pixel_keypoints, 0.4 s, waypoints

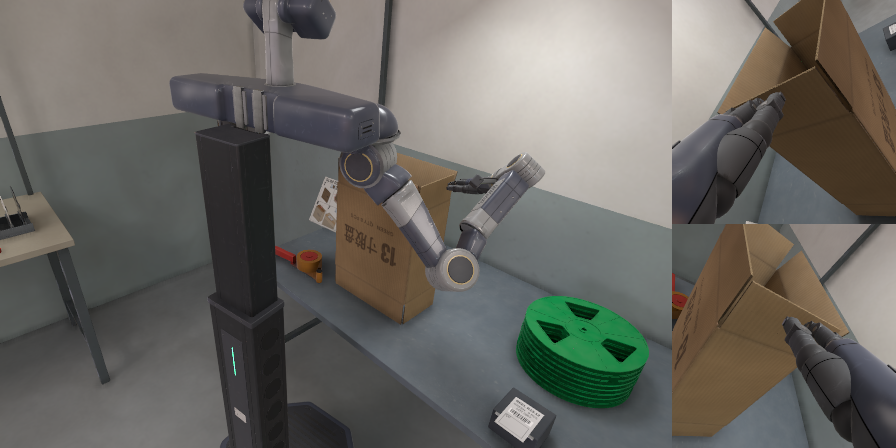R 374 -38 1181, -9 76 64, -29 -64 71, 30, tips 55 104 74, 27 144 97, 4 153 102, -18 145 97, -40 122 86. L -46 -255 1570, 18 90 39, -92 2 40, 30, tips 55 -104 74, 27 -144 97, 4 -153 102, -18 -145 97, -40 -123 85. Base. Camera 996, 2 -89 -46

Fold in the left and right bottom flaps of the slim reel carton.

R636432517628492515619476515t501501500i500499501r500500500l500501498 L484359499485406497495405500t501500500i500500500m500500500r500500501l500501500 B500500500
